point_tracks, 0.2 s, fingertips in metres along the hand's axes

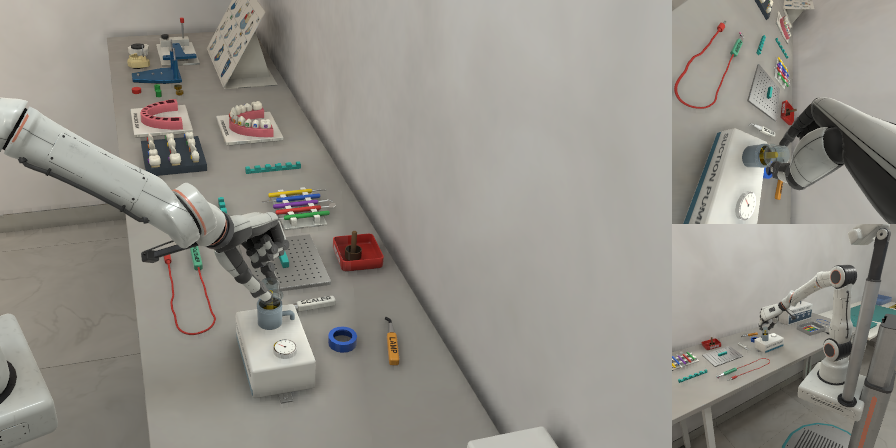R -129 113 1465, 45 76 47, 11 -57 82, 17, tips 21 39 176, 21 91 178, 10 64 89, -14 60 80, -31 60 72. Base. Camera 1028, 3 -85 -52
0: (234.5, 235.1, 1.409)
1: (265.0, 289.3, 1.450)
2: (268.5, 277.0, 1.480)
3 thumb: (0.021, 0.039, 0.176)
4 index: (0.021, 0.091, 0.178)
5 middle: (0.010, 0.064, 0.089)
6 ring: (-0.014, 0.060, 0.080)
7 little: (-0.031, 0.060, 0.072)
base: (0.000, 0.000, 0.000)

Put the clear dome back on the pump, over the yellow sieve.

0: (229.8, 239.7, 1.415)
1: (264.4, 289.7, 1.459)
2: (266.4, 282.4, 1.477)
3 thumb: (0.023, 0.056, 0.172)
4 index: (0.024, 0.075, 0.173)
5 middle: (0.010, 0.064, 0.090)
7 little: (-0.031, 0.059, 0.072)
